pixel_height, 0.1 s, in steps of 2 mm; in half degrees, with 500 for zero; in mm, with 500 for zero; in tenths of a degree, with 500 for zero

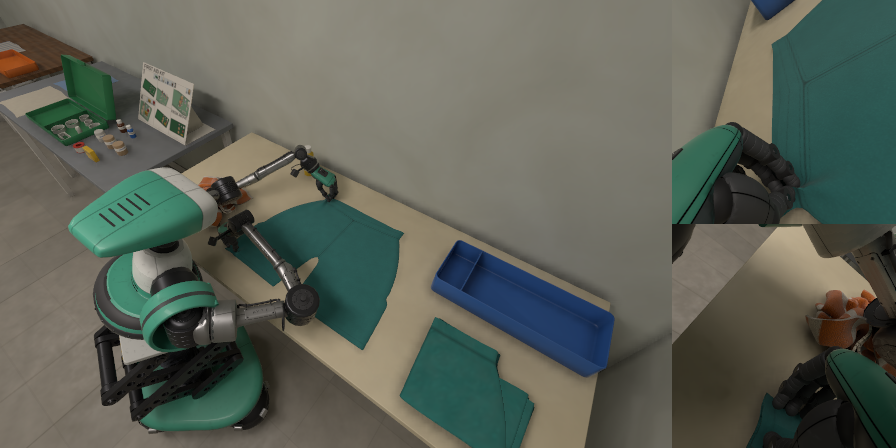R -372 946 751, 2 100 -2, -75 3 67, 22, tips 15 28 124, 21 64 124, 4 66 124, -12 69 121, -27 70 109. L -26 944 1019, 6 100 -4, -93 7 36, 0, tips 15 -49 120, 23 -58 126, 5 -57 125, -12 -52 122, -27 -54 109. Base. Camera 1761, 1 74 68, 100 -1 0

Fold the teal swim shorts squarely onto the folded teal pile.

R232246405499500500514t499493501i500509501m500505501r500501500l500501500 L326197406500500501500t505469480i496525488m500512494r500500500l500499500 B500500500
